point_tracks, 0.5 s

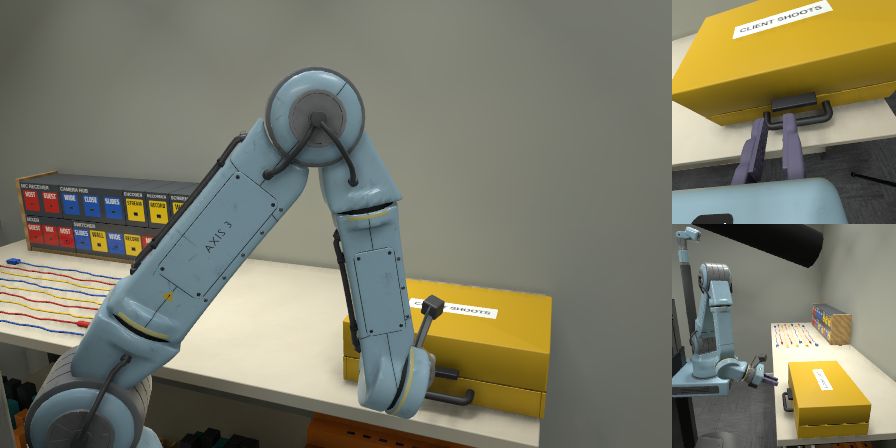R 135 214 846, 34 14 93, 93 9 -36, 18. Base. Camera 544, -2 -96 -27
0: (404.9, 370.0, 0.735)
1: (410.1, 359.6, 0.853)
2: (434.7, 364.1, 0.840)
base: (0.000, 0.000, 0.000)

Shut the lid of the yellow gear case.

0: (395.2, 325.6, 0.661)
1: (382.1, 334.0, 0.784)
2: (446.6, 344.7, 0.751)
